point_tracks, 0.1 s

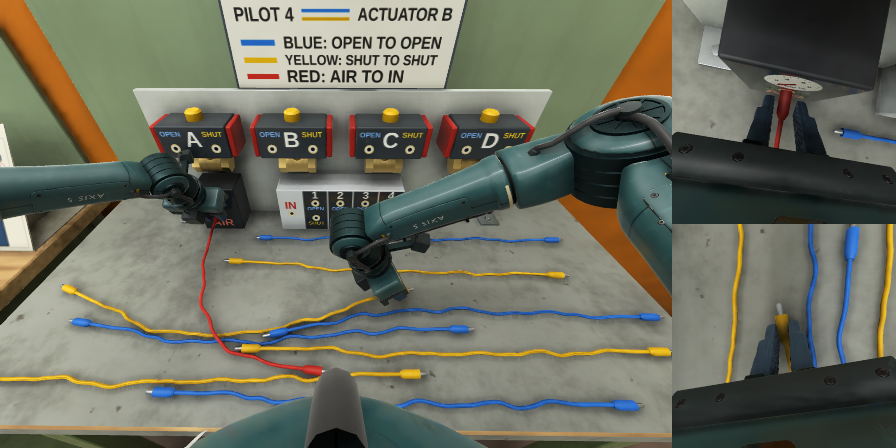R 122 131 540, 48 56 68, 25 65 -72, 13. L -290 -19 658, -1 29 96, 100 3 0, 23. Base. Head 0 42. Camera 492, 0 -74 -67
0: (373.1, 261.0, 0.459)
1: (393.2, 282.5, 0.552)
2: (400.1, 296.1, 0.529)
10: (189.8, 195.8, 0.544)
11: (223.7, 215.3, 0.658)
12: (205.7, 214.8, 0.658)
base: (0.000, 0.000, 0.000)
head: (0.000, 0.734)

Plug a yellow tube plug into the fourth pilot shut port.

0: (376.3, 247.1, 0.439)
1: (395.8, 271.9, 0.532)
2: (401.2, 279.8, 0.518)
10: (186.8, 193.3, 0.526)
11: (221.3, 213.6, 0.641)
12: (202.6, 213.5, 0.640)
head: (0.002, 0.733)
